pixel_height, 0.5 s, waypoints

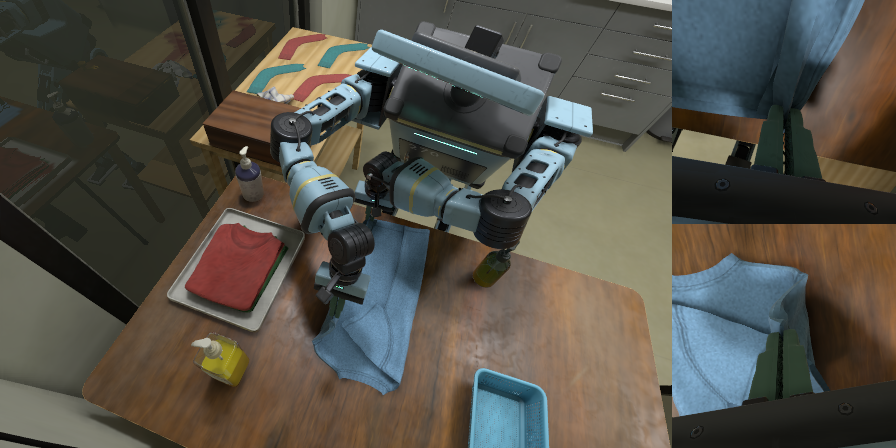R 28 759 278, -11 94 -32, -95 -1 31, 2. L 137 830 607, -1 100 1, -95 -1 31, 4. Base. Camera 871, 3 82 57, 100 -4 0

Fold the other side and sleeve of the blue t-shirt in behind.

R360321093500500500498 L372216039500500500502
